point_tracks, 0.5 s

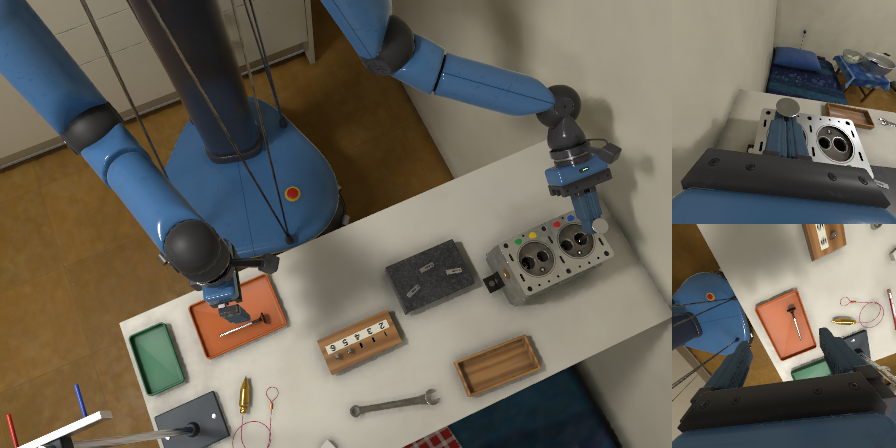R -172 112 997, 11 36 93, 20 90 -38, 94. L 463 2 1039, 34 93 16, -93 36 -10, 4. Base. Camera 1152, -1 -30 -95
0: (214.5, 267.8, 0.886)
1: (231.1, 257.4, 1.019)
2: (240.2, 319.6, 0.976)
10: (573.0, 161.6, 1.020)
11: (585.3, 226.7, 1.038)
12: (596.9, 222.0, 1.040)
base: (0.000, 0.000, 0.000)

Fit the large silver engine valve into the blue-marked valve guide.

0: (214.4, 267.7, 0.886)
1: (231.0, 257.3, 1.019)
2: (240.1, 319.6, 0.976)
10: (570.4, 164.2, 1.031)
11: (583.4, 228.2, 1.049)
12: (593.1, 224.3, 1.051)
